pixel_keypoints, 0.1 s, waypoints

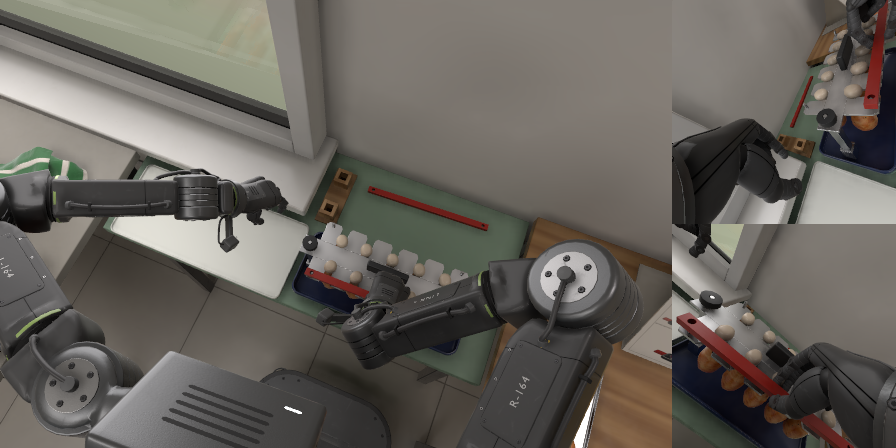R 76 134 918, 0 35 94, 39 -86 32, 11, tips 12 27 105, 20 51 106, 5 51 105, -9 36 47, -18 35 43. L -125 -17 965, 2 35 93, -85 50 -17, 18, tips 12 -18 104, 13 -61 105, 6 -37 62, -8 -34 56, -18 -33 50. Base. Camera 1839, -2 -35 -93

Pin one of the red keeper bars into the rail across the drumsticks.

R546586499536625498544596501t500496500i500506500m500505500r500500501l501499501 L425446500424494499444477500t500500500i500500500m500500499r500500500l500500500 B500501500
